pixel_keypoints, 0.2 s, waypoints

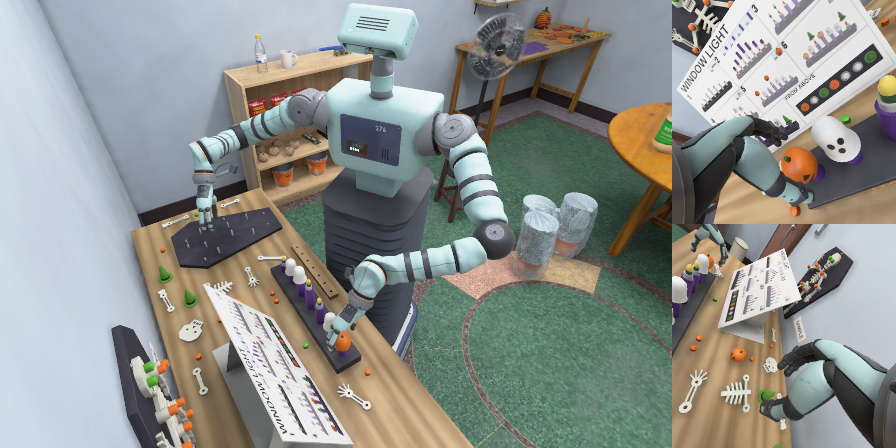R -368 -7 1109, 2 76 65, -5 65 -76, 45, tips 12 11 104, 20 68 105, 5 68 105. L 17 295 971, 1 76 65, 68 -48 55, 69, tips 13 1 105, 20 -79 106, 6 -80 106. Base. Camera 957, -2 -76 -65

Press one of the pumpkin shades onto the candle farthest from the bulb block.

R366446500381484503373507497t500499500i500500500m500500500 L505615481517641485493677480t500501500i500500500m500500500 B500500500
